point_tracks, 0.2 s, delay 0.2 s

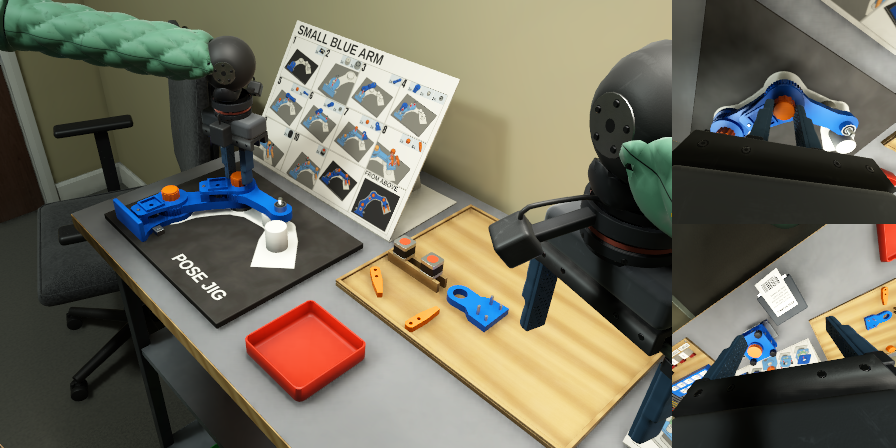R 193 108 477, -1 82 58, -42 -53 74, 110. L -177 -91 1128, -1 81 58, 83 33 -45, 29. Base. Camera 663, 1 -81 -58
0: (628.3, 238.8, 0.408)
1: (651.8, 428.8, 0.429)
2: (530.0, 310.3, 0.525)
10: (232.2, 112.5, 1.058)
11: (248.0, 176.9, 1.117)
12: (227.7, 168.9, 1.138)
base: (0.000, 0.000, 0.000)

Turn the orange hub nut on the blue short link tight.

0: (629.1, 239.2, 0.408)
1: (652.3, 429.1, 0.429)
2: (530.4, 310.4, 0.525)
10: (232.7, 112.8, 1.058)
11: (250.5, 178.1, 1.114)
12: (226.2, 168.3, 1.141)
